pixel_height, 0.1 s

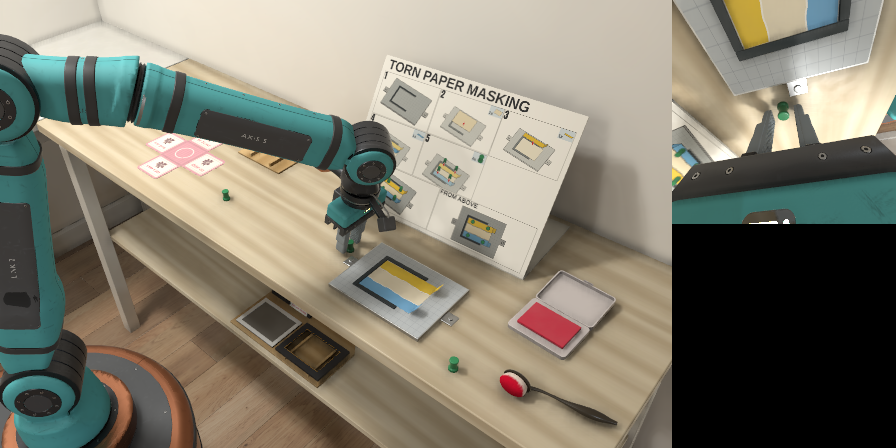R -6 787 928, -16 97 16, -69 0 -72, 28. Camera 808, -2 63 78, 100 4 0

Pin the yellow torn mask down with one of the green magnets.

R348240022487499485500
